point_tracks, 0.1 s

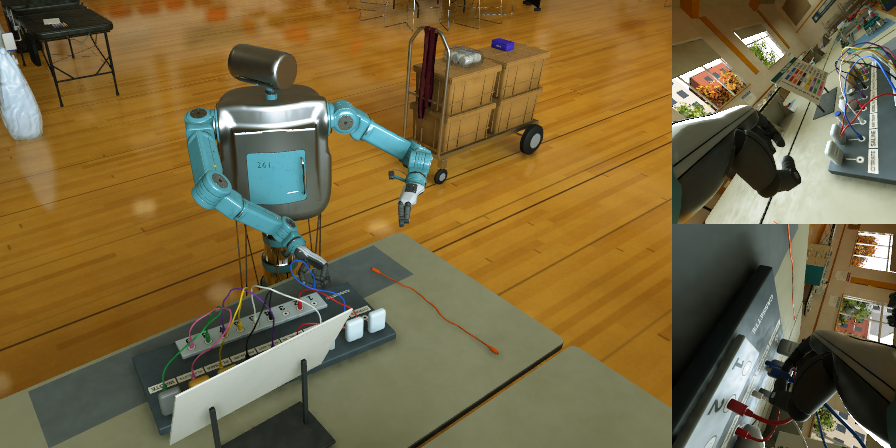R -67 204 1835, -1 91 -42, 100 1 -1, 1, tips 18 34 106, 19 56 107, 6 45 62. L 202 11 1775, -10 98 18, 25 -15 96, 9, tips 18 -30 106, 18 -64 108, 7 -44 74. Base. Camera 1244, 0 -85 -53
0: (314.8, 252.4, 1.885)
1: (310.3, 288.0, 1.835)
2: (317.1, 288.1, 1.835)
3: (0.018, 0.034, 0.106)
4: (0.019, 0.056, 0.107)
5: (0.006, 0.045, 0.062)
10: (406.6, 187.3, 1.753)
11: (402.5, 225.8, 1.789)
12: (401.2, 227.3, 1.761)
13: (0.018, -0.030, 0.106)
14: (0.018, -0.064, 0.108)
15: (0.007, -0.044, 0.074)
base: (0.000, 0.000, 0.000)

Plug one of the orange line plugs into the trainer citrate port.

0: (314.6, 257.6, 1.881)
1: (310.5, 293.4, 1.831)
2: (316.9, 293.5, 1.831)
3: (0.020, 0.048, 0.099)
4: (0.022, 0.043, 0.099)
5: (0.006, 0.045, 0.063)
10: (406.6, 187.5, 1.753)
11: (402.4, 225.9, 1.789)
12: (401.1, 227.4, 1.761)
15: (0.006, -0.044, 0.074)
